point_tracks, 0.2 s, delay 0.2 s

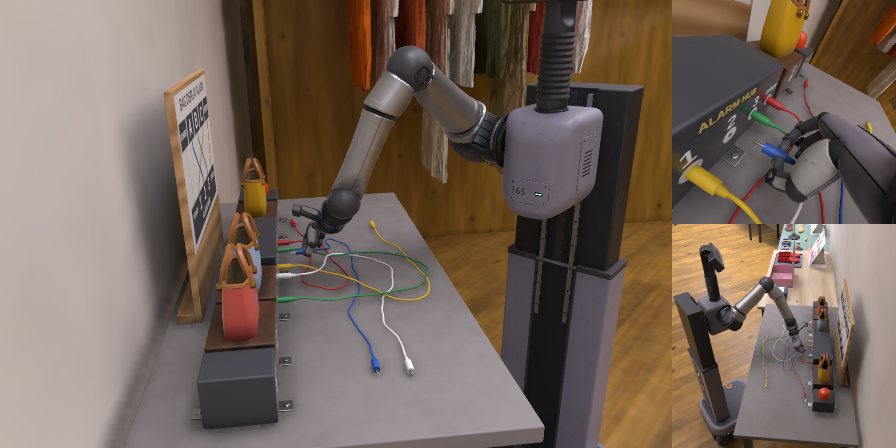R -73 70 1310, -40 87 29, -8 -35 93, 2, tips 15 28 90, 16 47 92, 5 38 53, -9 37 47. Base. Camera 562, -4 -94 -35
0: (323.5, 207.7, 1.275)
1: (303.5, 255.0, 1.300)
2: (303.2, 251.3, 1.320)
3: (0.015, 0.028, 0.090)
4: (0.016, 0.047, 0.092)
5: (0.005, 0.038, 0.053)
6: (-0.009, 0.037, 0.047)
base: (0.000, 0.000, 0.000)

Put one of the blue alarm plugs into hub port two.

0: (320.1, 213.2, 1.274)
1: (300.3, 260.5, 1.299)
2: (299.9, 257.0, 1.317)
3: (0.016, 0.034, 0.087)
4: (0.016, 0.041, 0.089)
